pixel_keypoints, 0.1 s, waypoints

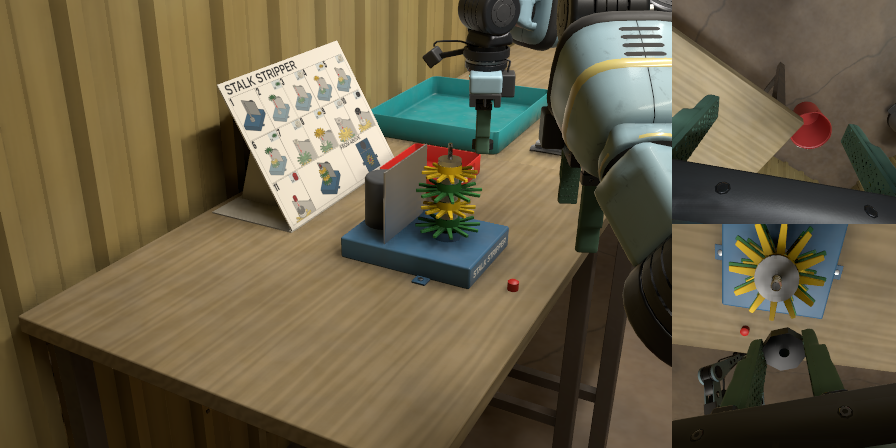R 235 -132 1245, 3 90 43, 16 -43 89, 32. L 253 -10 813, 2 91 42, -11 42 -90, 110. Base. Camera 629, -2 -91 -42

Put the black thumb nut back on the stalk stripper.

R634252500631366512630360489 L751319500 B501500500
